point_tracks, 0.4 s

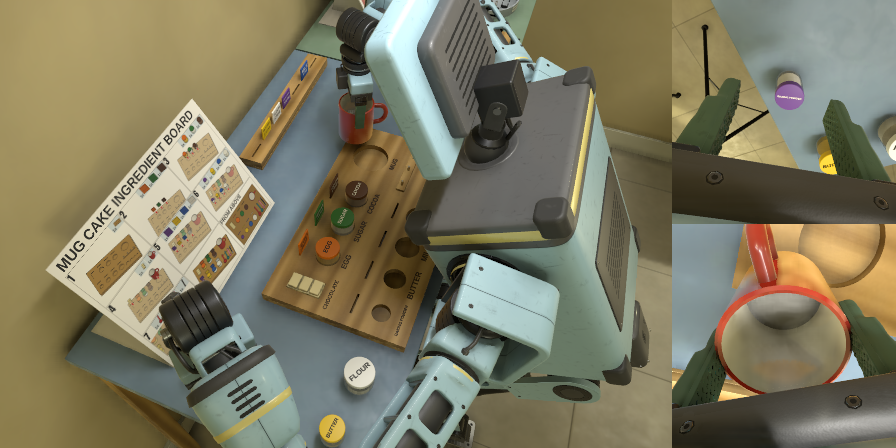R 47 -263 1191, 0 58 82, 15 81 -57, 80. L -172 237 812, 1 59 81, 85 -44 31, 64. Base. Camera 941, -1 -58 -81
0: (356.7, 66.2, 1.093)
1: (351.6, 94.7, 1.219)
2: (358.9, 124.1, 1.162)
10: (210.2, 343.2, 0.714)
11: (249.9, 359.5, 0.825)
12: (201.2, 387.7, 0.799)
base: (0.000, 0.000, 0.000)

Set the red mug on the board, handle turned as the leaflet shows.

0: (368.5, 77.5, 1.068)
1: (354.1, 109.8, 1.187)
2: (378.6, 132.0, 1.144)
10: (210.1, 343.0, 0.714)
11: (249.9, 359.3, 0.824)
12: (201.2, 387.6, 0.798)
